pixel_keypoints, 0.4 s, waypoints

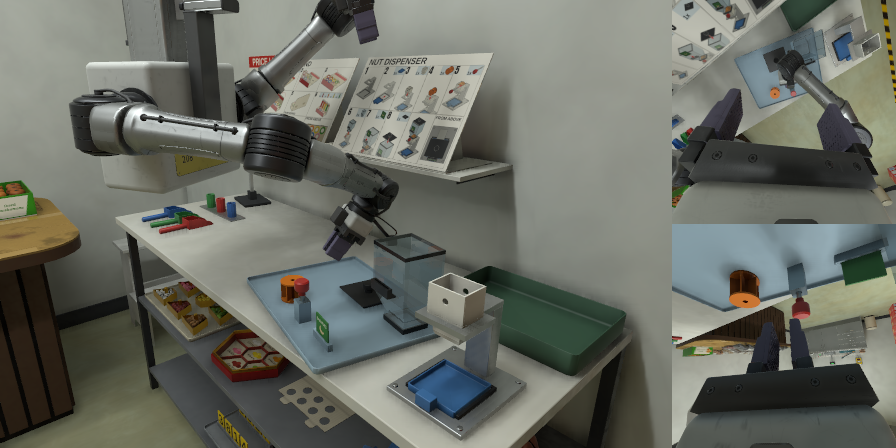R -6 61 1053, -57 81 14, 25 33 -91, 17. L 66 -395 961, 27 92 29, -5 32 -95, 94. Base. Camera 545, -1 -95 -31

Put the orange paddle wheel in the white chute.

R529513591495559588496567590 L516133500 B500500500
